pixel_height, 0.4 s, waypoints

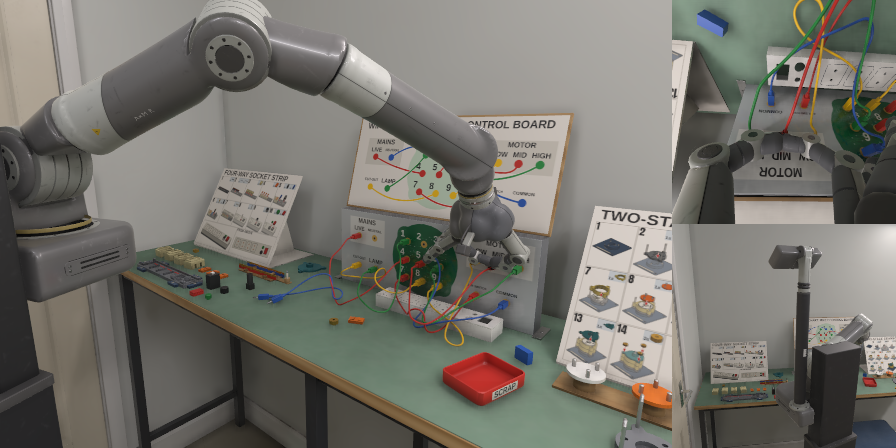R 310 276 848, 34 84 43, -76 -2 65, 0, tips 0 -12 156, 30 126 156, 0 5 157, -30 123 159. Base. Camera 416, 0 22 98, 100 1 0

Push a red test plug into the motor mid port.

R490264140t500513493i500501499m500483490r500505495 B500500500
